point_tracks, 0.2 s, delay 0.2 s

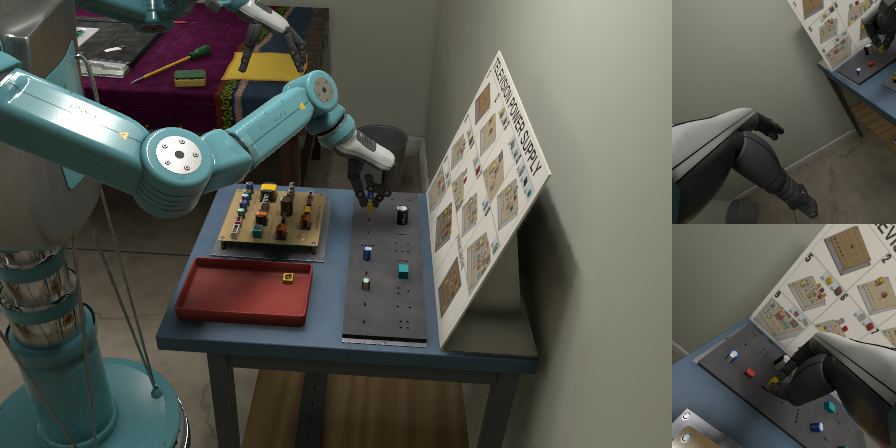R 59 -42 1138, -2 83 56, 100 6 -4, 0, tips 15 38 124, 16 57 126, 7 44 69. L -132 -325 1340, -2 83 56, -99 4 -10, 96, tips 15 12 123, 21 -106 124, 4 -106 125. Base. Camera 654, 2 -83 -56
0: (372.7, 137.2, 1.070)
1: (363.2, 198.7, 1.138)
2: (374.7, 199.4, 1.137)
3: (0.015, 0.038, 0.124)
4: (0.016, 0.057, 0.126)
5: (0.007, 0.044, 0.069)
10: (268.7, 6.2, 1.273)
11: (242.3, 65.8, 1.335)
12: (298.9, 64.8, 1.346)
13: (0.015, 0.012, 0.123)
14: (0.021, -0.106, 0.124)
15: (0.004, -0.106, 0.125)
base: (0.000, 0.000, 0.000)

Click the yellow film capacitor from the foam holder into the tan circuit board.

0: (351.3, 122.7, 1.029)
1: (343.2, 187.7, 1.096)
2: (355.1, 188.3, 1.095)
3: (0.016, 0.047, 0.121)
4: (0.018, 0.047, 0.122)
5: (0.007, 0.044, 0.065)
10: (268.7, 6.3, 1.274)
11: (242.3, 65.9, 1.335)
12: (298.8, 64.9, 1.347)
